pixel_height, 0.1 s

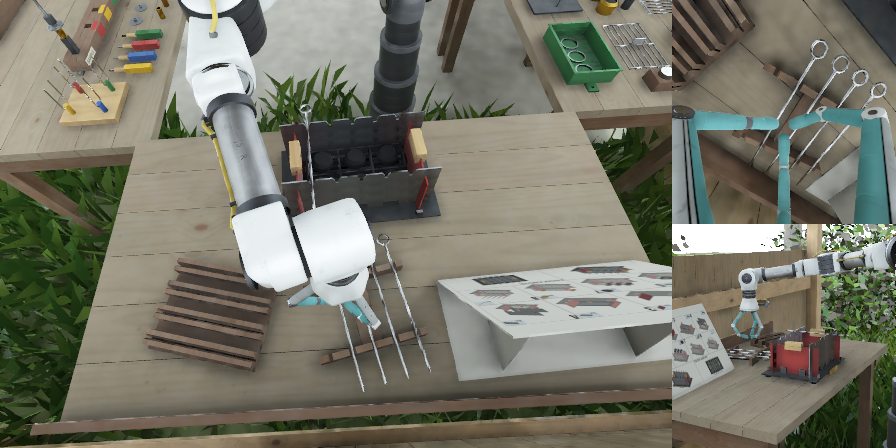R -14 629 152, 0 100 0, 97 0 25, 16, tips 0 -15 168, 12 7 167, -12 7 168. Base. Camera 697, -4 89 45, 100 4 0

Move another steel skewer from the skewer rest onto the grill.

R341303052500500500506t500497500i503502500m497501500 B500500500
